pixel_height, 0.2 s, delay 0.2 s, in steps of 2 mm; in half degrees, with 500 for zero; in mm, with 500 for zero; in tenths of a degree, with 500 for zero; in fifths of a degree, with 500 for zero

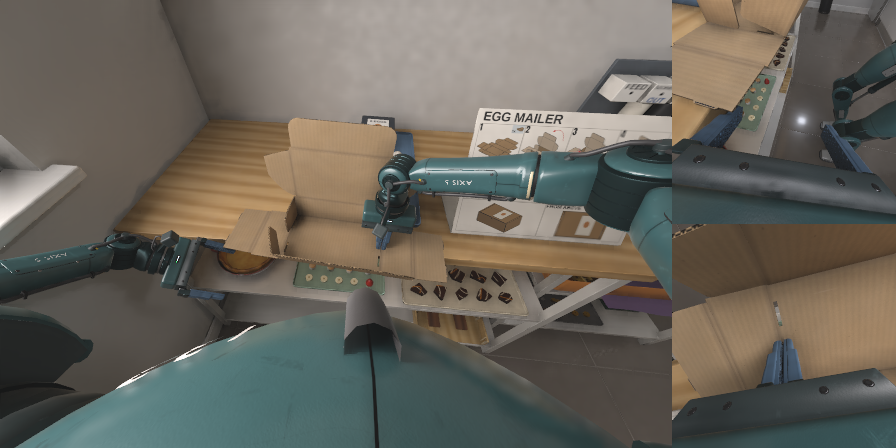R 114 501 358, -2 100 -6, -99 -1 17, 2. L -279 549 304, 82 57 8, -1 15 -99, 110. Base. Head 6 50. Camera 1357, 0 76 64, 100 0 0

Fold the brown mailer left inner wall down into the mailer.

R380249418493499501498 L222267412501500500500 B500500500
